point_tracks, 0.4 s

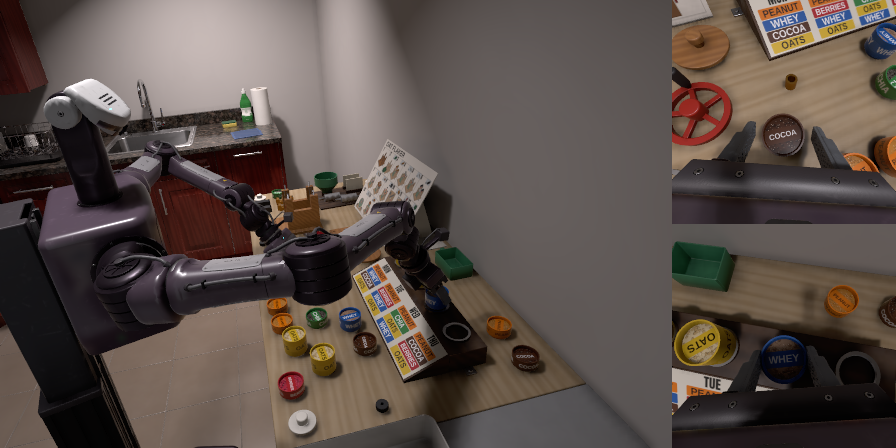R 248 169 1052, 50 63 59, 47 37 -80, 55. L -102 132 1295, 67 73 16, -29 45 -85, 71. Base. Camera 735, -7 -89 -45
0: (416.9, 263.7, 0.981)
1: (426.1, 284.6, 1.082)
2: (446.4, 299.7, 1.022)
10: (273.8, 238.0, 1.276)
11: (295.7, 275.0, 1.256)
12: (306.3, 258.8, 1.334)
base: (0.000, 0.000, 0.000)

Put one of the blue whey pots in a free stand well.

0: (416.7, 265.9, 0.984)
1: (426.5, 287.0, 1.082)
2: (445.5, 301.2, 1.026)
10: (274.4, 241.6, 1.282)
11: (296.2, 278.4, 1.262)
12: (306.7, 262.1, 1.340)
